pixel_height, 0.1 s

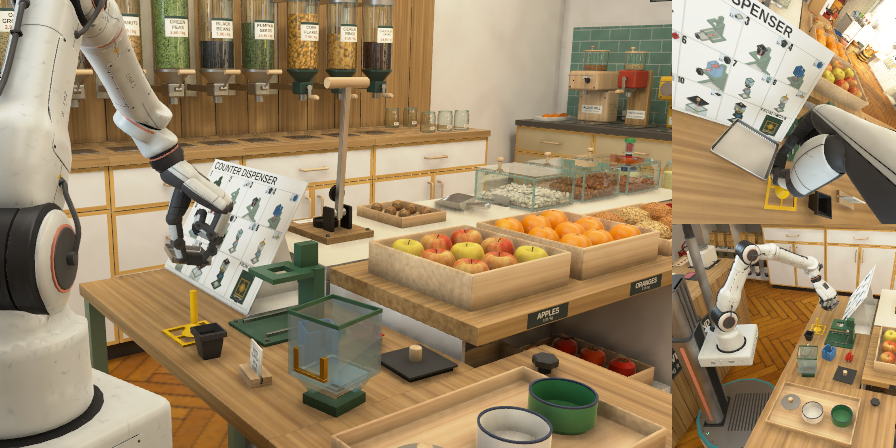R -274 379 1357, -17 99 -2, 93 16 34, 11, tips 21 44 177, 22 88 178, 9 64 89, -14 60 80, -31 60 72. Base. Camera 515, 0 23 97, 100 -1 0

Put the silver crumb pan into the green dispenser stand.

R206262129493530501489t502526492i504475492m500500500r499502499l501499501 B500500500
